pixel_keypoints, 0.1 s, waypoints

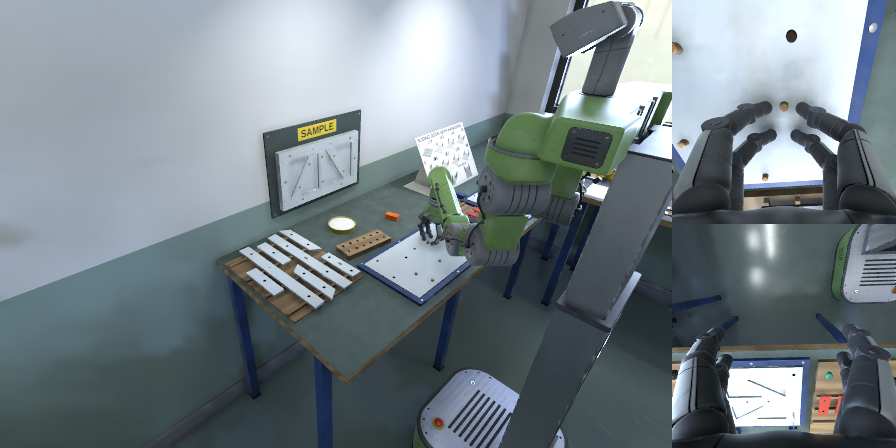R 914 -87 1472, 0 86 51, -73 35 -59, 126, tips 18 -74 147, 18 74 147, -18 74 147, -18 -74 147. L 371 57 1427, 0 86 51, -59 -41 69, 25, tips 18 20 146, 18 -21 146, -18 -16 146, -18 16 146. Base. Camera 809, 0 -86 -51

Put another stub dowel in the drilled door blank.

R735425499732458500719475500i500500500 L598475495588511498599520492t500501500i500499500m500501500r500501500 B500500500
